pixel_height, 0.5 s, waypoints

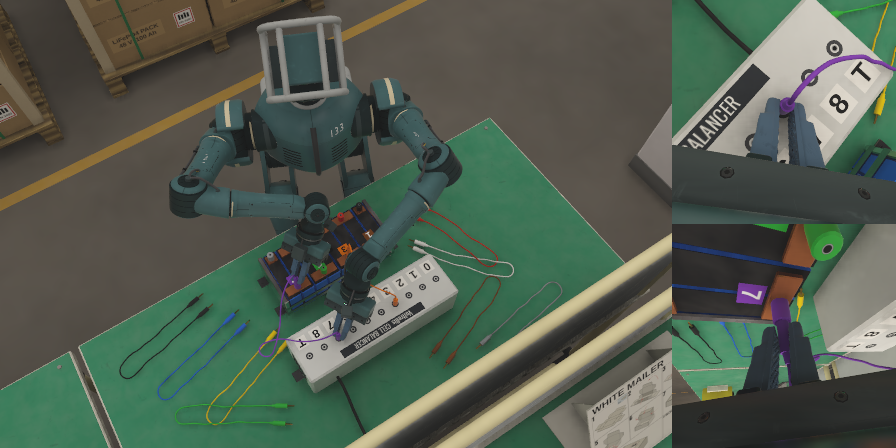R -160 1469 622, -28 82 -51, 87 0 -49, 11. L -53 1477 476, -28 82 -50, -87 0 49, 10. Base. Camera 1617, -4 88 47, 100 4 0

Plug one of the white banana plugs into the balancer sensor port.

R298271163500500500509 L341327155500500500510 B500500500
